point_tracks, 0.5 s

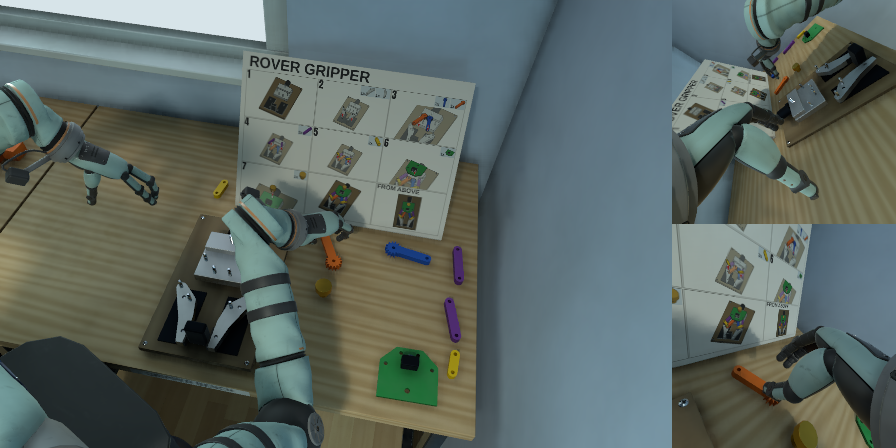R -18 23 903, 8 35 94, 95 -30 3, 32, tips 13 17 104, 18 62 105, 3 62 105. L -360 -42 845, -3 62 78, -100 4 -7, 81, tips 13 10 103, 18 -89 104, 3 -90 105. Base. Camera 785, 4 -63 -78
0: (317.6, 211.0, 0.791)
1: (311.0, 240.0, 0.902)
2: (338.6, 231.2, 0.904)
3: (0.013, 0.017, 0.104)
4: (0.018, 0.062, 0.105)
5: (0.003, 0.062, 0.105)
10: (97.4, 145.3, 0.752)
11: (90.4, 199.3, 0.841)
12: (151.8, 197.3, 0.849)
13: (0.013, 0.010, 0.103)
14: (0.018, -0.089, 0.104)
15: (0.003, -0.090, 0.105)
base: (0.000, 0.000, 0.000)

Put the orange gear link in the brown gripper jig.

0: (320.8, 205.8, 0.806)
1: (312.0, 239.7, 0.913)
2: (339.4, 231.9, 0.917)
4: (0.018, 0.061, 0.105)
10: (97.4, 145.3, 0.752)
11: (90.4, 199.3, 0.842)
12: (151.8, 197.4, 0.849)
15: (0.003, -0.089, 0.105)
